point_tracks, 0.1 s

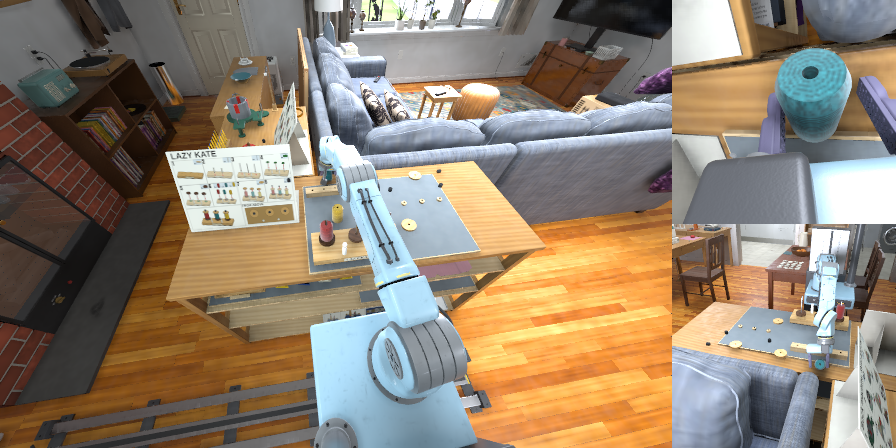R -62 -238 1047, -22 29 93, 97 -7 25, 59. Base. Head -10 52. Camera 716, 0 -62 -79
0: (326.3, 157.6, 0.935)
1: (313.2, 172.2, 1.037)
2: (329.9, 172.0, 1.057)
base: (0.000, 0.000, 0.000)
head: (-0.176, 0.906)

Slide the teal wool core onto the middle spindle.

0: (326.5, 157.4, 0.935)
1: (313.4, 172.0, 1.037)
2: (330.1, 171.9, 1.056)
